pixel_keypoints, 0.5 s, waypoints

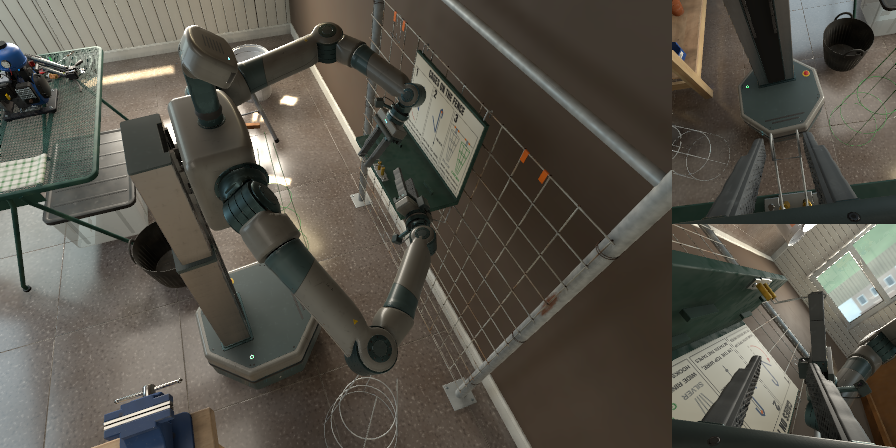R 214 -147 1218, -9 -75 65, -68 -43 -59, 55. L 102 -226 1326, -51 66 55, -33 -74 58, 46. Base. Camera 1959, 1 -61 -80

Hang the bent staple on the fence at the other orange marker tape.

R574470500 L554362510527396491530404506
